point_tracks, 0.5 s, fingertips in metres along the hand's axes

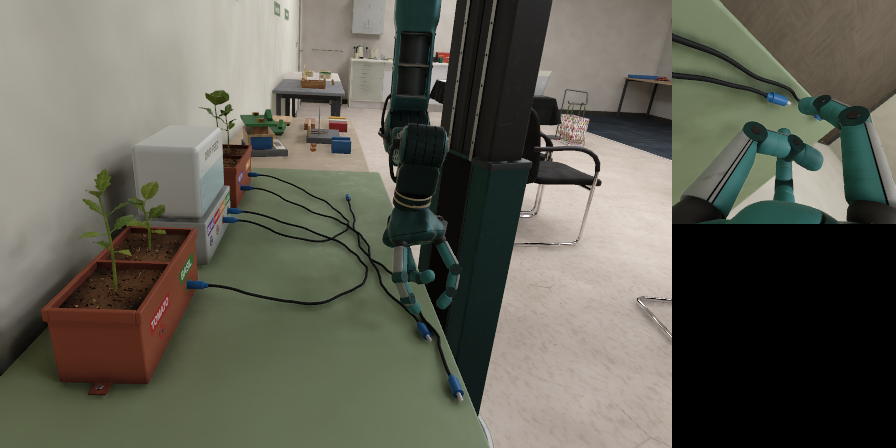R 139 123 743, 13 98 -12, 30 -16 -94, 39, tips 0 29 106, 23 13 152, -23 14 153. Base. Camera 434, 5 -93 -37
0: (411.3, 226.0, 0.757)
1: (414.2, 300.6, 0.770)
2: (432.0, 300.5, 0.715)
3 thumb: (0.000, 0.029, 0.106)
4 index: (0.023, 0.013, 0.152)
5 middle: (-0.023, 0.014, 0.153)
base: (0.000, 0.000, 0.000)

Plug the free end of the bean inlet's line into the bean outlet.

0: (412.8, 231.7, 0.762)
1: (413.9, 306.0, 0.775)
2: (430.1, 306.6, 0.718)
4 index: (0.024, 0.014, 0.152)
5 middle: (-0.024, 0.014, 0.153)
